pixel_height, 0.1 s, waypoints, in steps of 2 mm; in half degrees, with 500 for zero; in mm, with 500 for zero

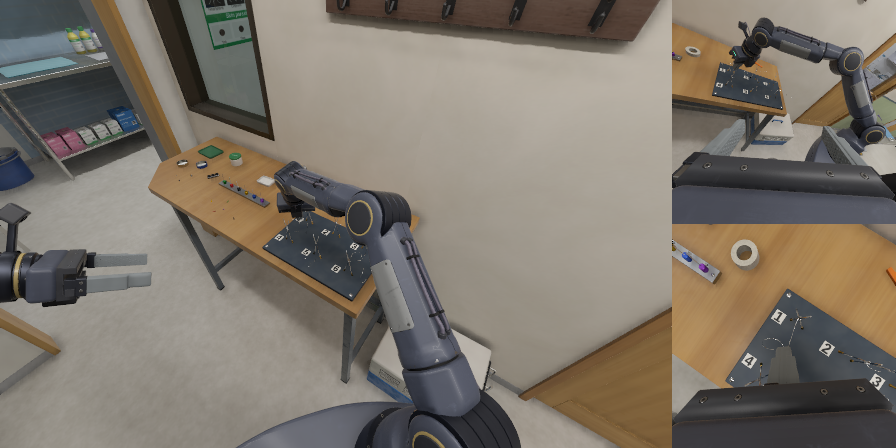R -122 611 664, -3 93 36, 100 0 8, 0. L -333 376 275, 79 45 42, 60 -44 -67, 110. Camera 1557, 0 70 71, 100 0 0

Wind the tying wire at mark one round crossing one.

R288208473514476502500 L140267591500500500500
